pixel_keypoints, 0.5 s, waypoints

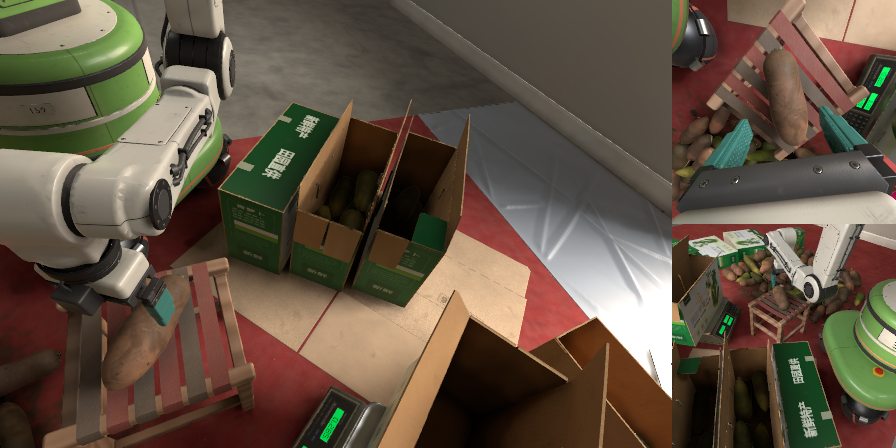R -286 110 447, -16 59 79, 97 25 1, 94. Camera 823, 17 -63 -76

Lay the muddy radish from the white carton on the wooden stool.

R243528428244586445328618445
